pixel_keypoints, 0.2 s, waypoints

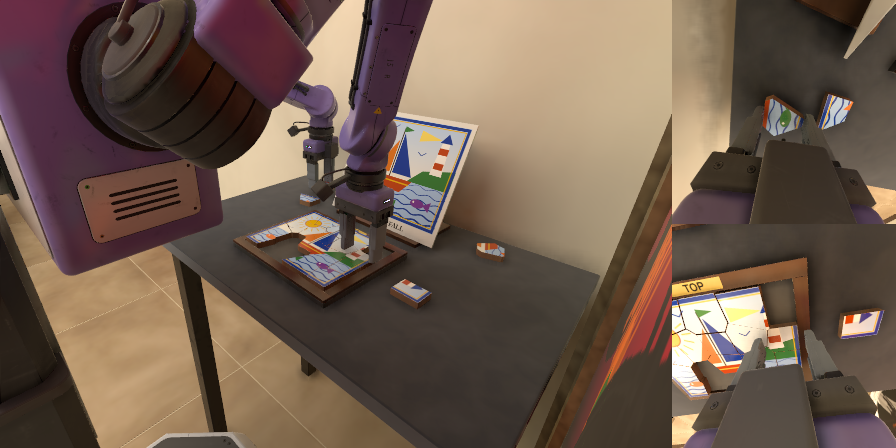R 46 44 672, -2 90 44, 72 32 -62, 57. L -42 -119 1020, -2 90 44, -62 34 -71, 55. Base. Camera 1179, 2 -90 -44

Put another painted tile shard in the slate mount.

R547435500523516498564537502 L476365449468437453484428449 B500500500
